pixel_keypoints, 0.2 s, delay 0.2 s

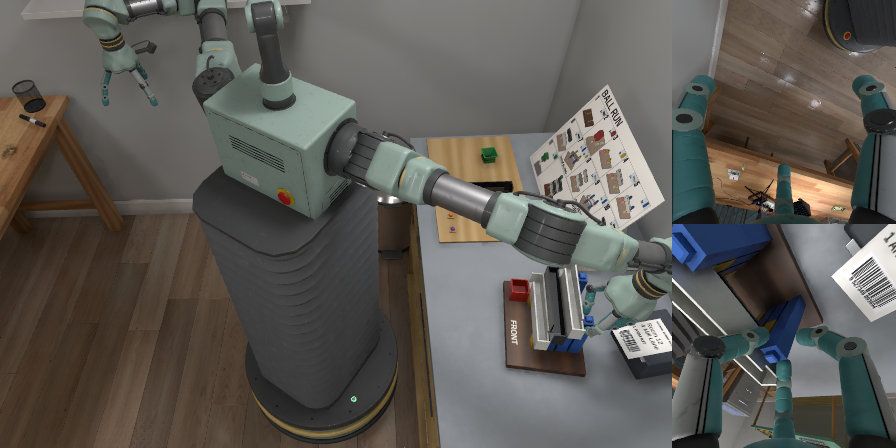R 542 205 1122, -27 58 77, 32 81 -49, 35, tips 0 -26 146, 20 12 146, -23 13 146. L -577 -376 1528, 7 64 76, 81 41 -42, 142, tips 0 82 147, 71 -41 147, -71 -41 147. Base. Camera 1170, -7 -64 -77

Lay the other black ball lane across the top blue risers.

R807571450756596456773636451t500501501i501501500m501499501 L283248500318316500281290500
